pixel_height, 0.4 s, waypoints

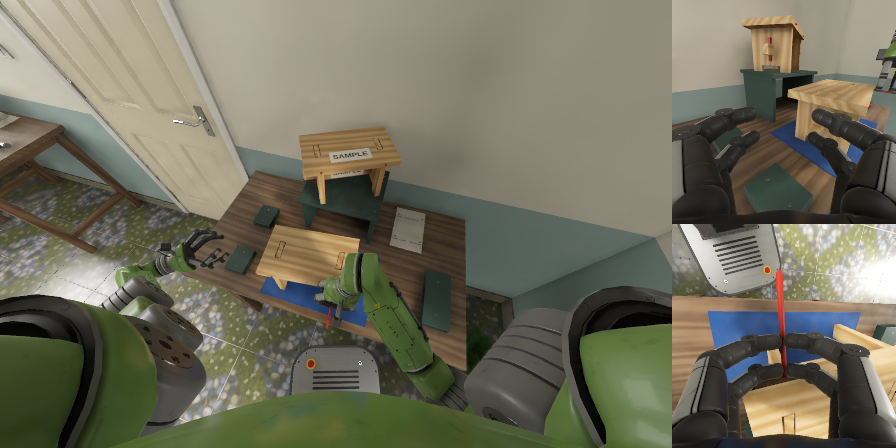R -11 674 180, -26 97 5, -94 -26 21, 1, tips 18 -9 130, 18 8 131, -18 9 130, -18 -9 130. L -386 658 358, 89 0 46, 46 -1 -89, 56, tips 18 36 136, 18 -36 136, -18 -37 147, -18 38 146. Base. Camera 832, 0 83 55, 100 0 0

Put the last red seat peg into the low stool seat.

R330304158500500500514t500494500i500508500m500507500r500494500 L219243174500500500501t500499500i500500500m500500500r500500500 B500500500
